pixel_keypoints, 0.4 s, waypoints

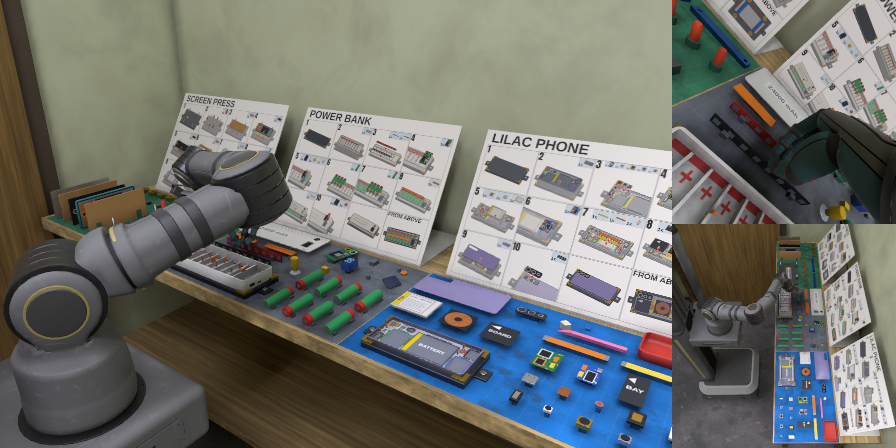R -200 36 1148, 2 93 37, 61 -30 73, 4, tips 13 32 103, 18 47 104, 4 50 104. Base. Camera 494, -2 -93 -37

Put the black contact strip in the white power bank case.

R401454505400539502411530507t499495502i500505501m500502501 B500500500
